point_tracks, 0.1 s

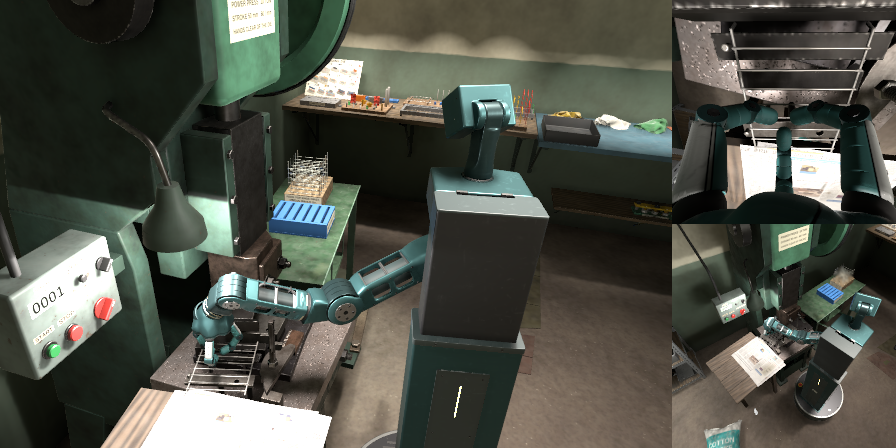R -300 332 1211, -4 87 48, 85 28 -44, 17, tips 0 -17 137, 14 8 137, -15 8 137. Base. Camera 1754, 3 -88 -47
0: (211.9, 317.7, 1.154)
1: (210.3, 352.0, 1.220)
2: (221.2, 358.0, 1.203)
3: (0.000, -0.017, 0.137)
4: (0.014, 0.008, 0.137)
5: (-0.015, 0.008, 0.137)
base: (0.000, 0.000, 0.000)

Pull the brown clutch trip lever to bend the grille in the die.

0: (217.0, 312.3, 1.126)
1: (207.8, 346.1, 1.194)
2: (226.6, 356.9, 1.168)
3: (0.000, -0.031, 0.138)
4: (0.027, 0.015, 0.138)
5: (-0.027, 0.016, 0.138)
